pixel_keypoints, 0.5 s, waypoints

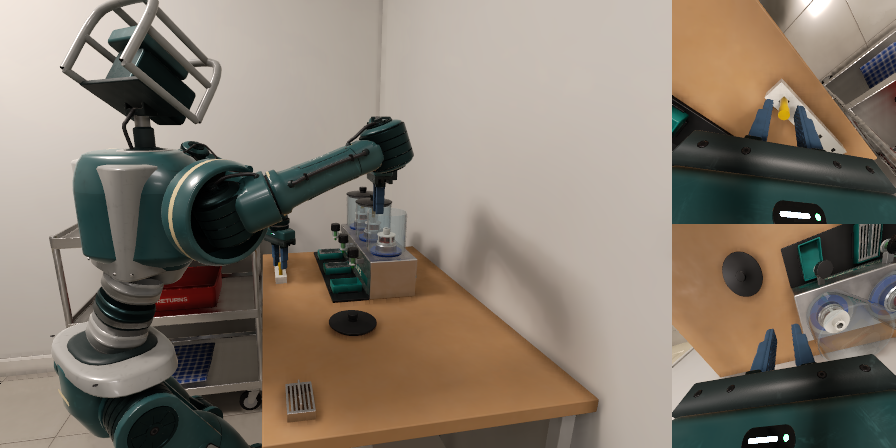R 115 -43 1046, 0 97 25, -10 -25 96, 22. L -183 130 1267, 0 97 25, -70 -18 69, 31. Base. Camera 504, 0 -97 -25

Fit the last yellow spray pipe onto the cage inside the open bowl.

R542408500543477500539473500 L443505500441557494446560506 B500500500
